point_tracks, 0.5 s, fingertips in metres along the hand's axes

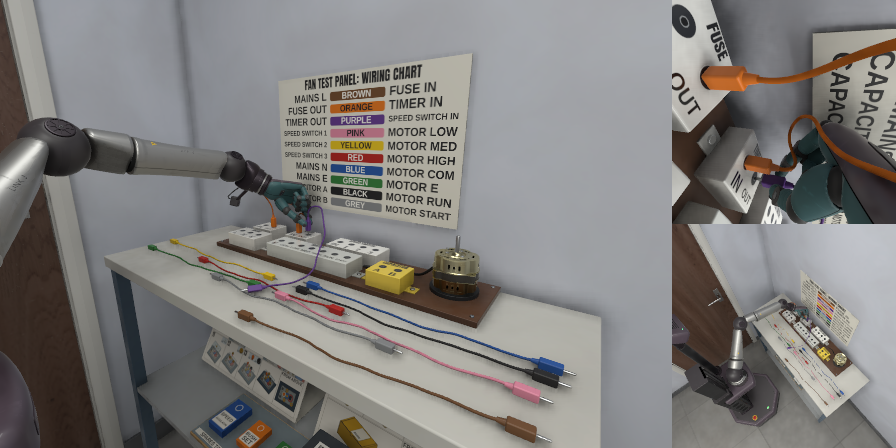R -80 -7 900, 61 76 -24, 60 -24 76, 1, tips 15 36 124, 17 58 125, 7 45 63, -10 43 56, -22 42 51. Base. Camera 302, 0 -97 -25
0: (279.7, 187.5, 0.929)
1: (302.4, 221.3, 0.892)
2: (307.7, 219.5, 0.908)
3 thumb: (0.015, 0.036, 0.124)
4 index: (0.017, 0.058, 0.125)
5 middle: (0.007, 0.045, 0.063)
6 ring: (-0.010, 0.043, 0.056)
7 little: (-0.022, 0.042, 0.051)
base: (0.000, 0.000, 0.000)

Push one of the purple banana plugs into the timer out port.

0: (279.6, 190.1, 0.930)
1: (302.4, 223.9, 0.893)
2: (307.5, 222.1, 0.908)
3 thumb: (0.018, 0.054, 0.117)
4 index: (0.019, 0.039, 0.117)
5 middle: (0.007, 0.045, 0.064)
6 ring: (-0.010, 0.043, 0.057)
7 little: (-0.021, 0.041, 0.052)
base: (0.000, 0.000, -0.001)
